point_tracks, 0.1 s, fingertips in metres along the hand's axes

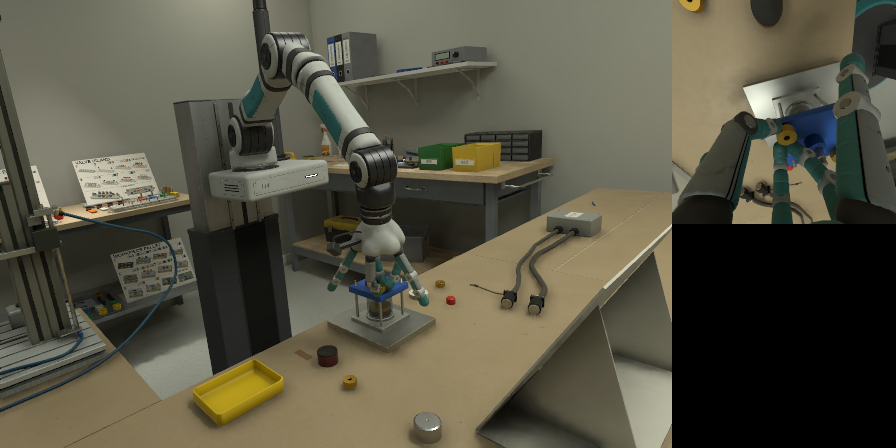R 91 126 886, 9 91 40, 40 -40 82, 19, tips 0 -18 146, 95 -31 143, -1 18 146, -13 9 145, -96 -32 142. Camera 465, -8 -97 -25
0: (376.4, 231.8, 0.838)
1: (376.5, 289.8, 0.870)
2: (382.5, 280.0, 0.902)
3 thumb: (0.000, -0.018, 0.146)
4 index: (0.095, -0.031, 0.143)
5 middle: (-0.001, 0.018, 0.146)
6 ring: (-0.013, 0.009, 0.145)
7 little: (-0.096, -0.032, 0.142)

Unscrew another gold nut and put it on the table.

0: (374.9, 232.1, 0.840)
1: (374.9, 289.7, 0.874)
2: (380.8, 279.9, 0.905)
4 index: (0.096, -0.031, 0.143)
5 middle: (0.001, 0.018, 0.146)
6 ring: (-0.012, 0.010, 0.144)
7 little: (-0.096, -0.031, 0.142)
